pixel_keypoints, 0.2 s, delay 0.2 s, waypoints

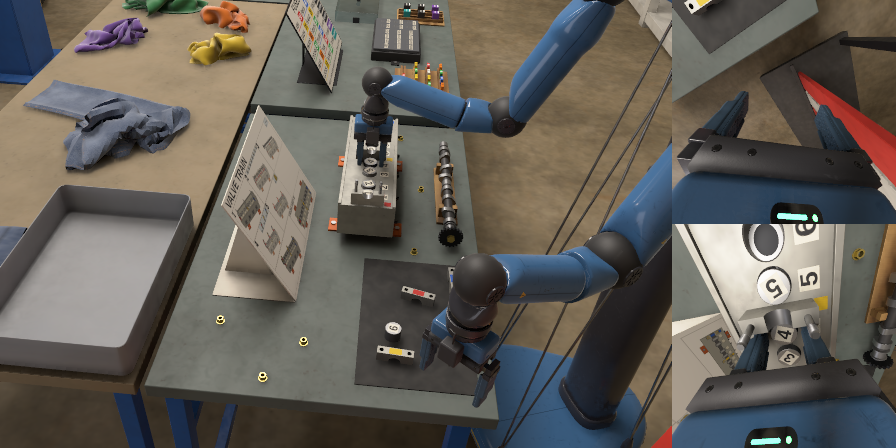R 91 -168 1687, -4 78 63, 100 9 -5, 46. L 192 253 1048, -5 78 62, 74 45 -50, 94. Base. Camera 1057, 4 -78 -63

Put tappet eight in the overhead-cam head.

R538342497523401497545404497 L628654501645759499587699501
